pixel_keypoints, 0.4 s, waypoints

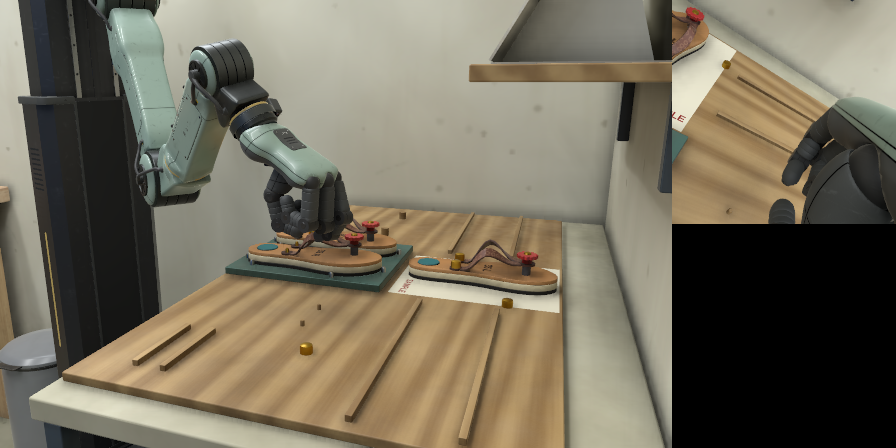R -40 25 815, 0 97 26, 86 14 -50, 6, tips 22 38 128, 24 75 130, 8 52 89, -13 48 79. Base. Camera 343, 0 -97 -25

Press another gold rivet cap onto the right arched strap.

R466473372460611383475622368t500500500i500500500m500501500r500500500 B500500500
